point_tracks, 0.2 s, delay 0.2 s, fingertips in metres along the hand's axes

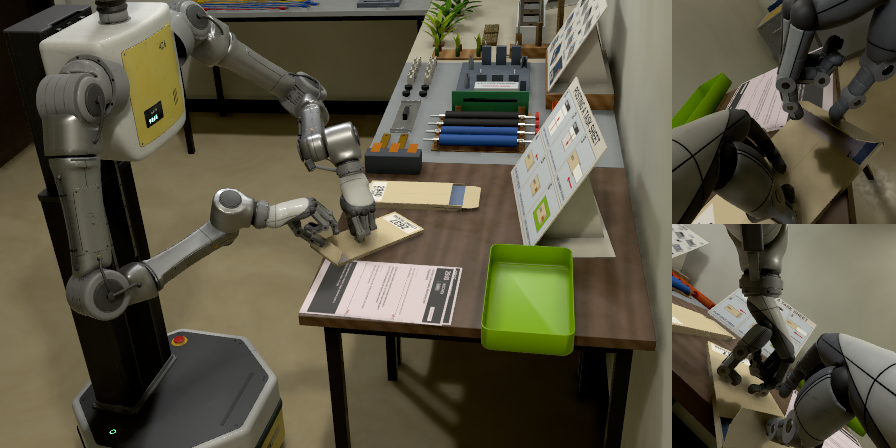R -22 26 1884, 66 64 40, 75 -59 -29, 15, tips 15 29 134, 16 73 136, 7 47 80, -11 44 71. L 48 33 1942, 8 87 49, -31 -45 84, 5, tips 17 -35 120, 19 -66 120, 7 -47 78, -11 -43 70. Base. Camera 1000, -7 -87 -49
0: (289.8, 200.3, 1.835)
1: (319.8, 239.0, 1.889)
2: (331.3, 230.0, 1.879)
3 thumb: (0.015, 0.029, 0.134)
4 index: (0.016, 0.073, 0.136)
5 middle: (0.007, 0.047, 0.080)
6 ring: (-0.011, 0.044, 0.071)
10: (352.2, 191.8, 1.883)
11: (353.8, 234.7, 1.952)
12: (357.4, 239.6, 1.931)
13 thumb: (0.017, -0.035, 0.120)
14 index: (0.019, -0.066, 0.120)
15 middle: (0.007, -0.047, 0.078)
16 ring: (-0.011, -0.043, 0.070)
base: (0.000, 0.000, 0.000)

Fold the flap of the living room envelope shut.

0: (297.0, 205.2, 1.851)
1: (325.3, 244.1, 1.905)
2: (336.7, 235.8, 1.896)
3 thumb: (0.016, 0.030, 0.134)
4 index: (0.016, 0.073, 0.135)
5 middle: (0.006, 0.048, 0.080)
6 ring: (-0.011, 0.043, 0.070)
10: (352.1, 194.2, 1.887)
11: (353.1, 236.0, 1.960)
12: (357.6, 242.4, 1.933)
13 thumb: (0.016, -0.031, 0.122)
14 index: (0.018, -0.071, 0.123)
15 middle: (0.007, -0.047, 0.079)
16 ring: (-0.011, -0.043, 0.069)
